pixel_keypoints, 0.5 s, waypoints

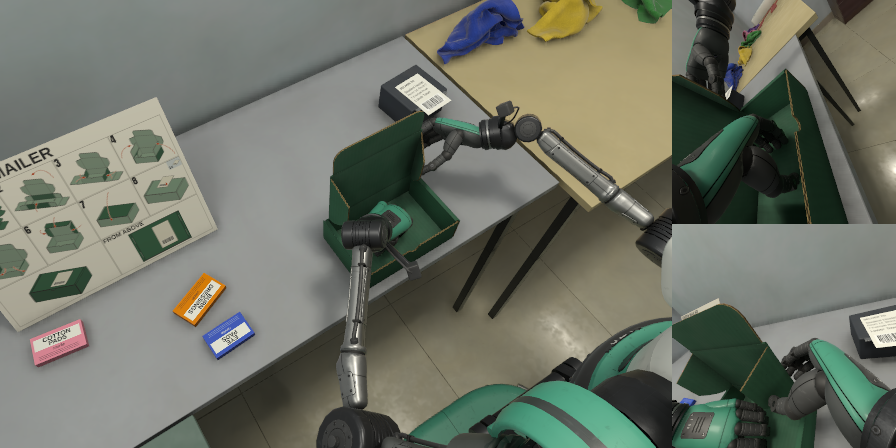R 161 -131 1070, -73 67 15, -56 -71 42, 38, tips 15 18 125, 21 70 126, 4 70 125, -12 71 121, -27 75 109. L 110 36 1105, -9 40 91, -66 66 -36, 47, tips 15 -16 124, 21 -78 125, 4 -78 125, -12 -78 121, -27 -80 110. Base. Camera 1777, 2 -52 -85

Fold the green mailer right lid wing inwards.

R614342500576414503562392498t500501500i500488500m500490500r500490500l500491500 L560498514541545515559517511t504499500i500500500m500500500r500500500l500500500 B500500500
